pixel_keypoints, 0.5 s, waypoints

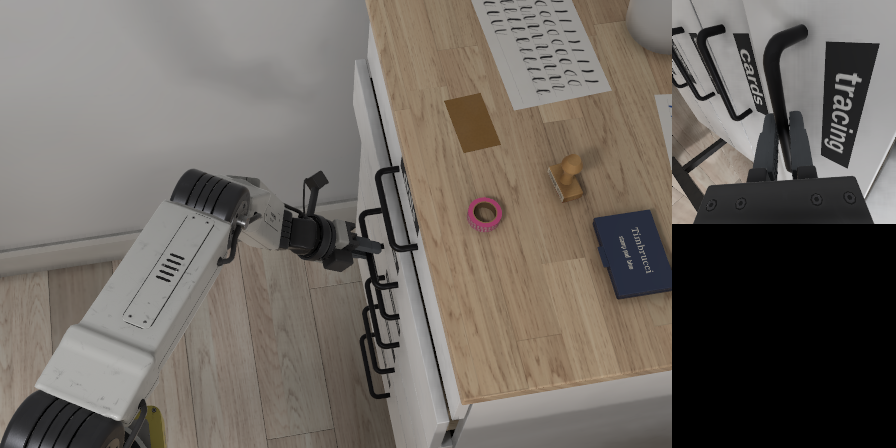R 51 40 1643, 76 18 62, 63 -45 -63, 10. Camera 1517, 1 -46 -89

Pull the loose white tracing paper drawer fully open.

R345546489407569488414560492
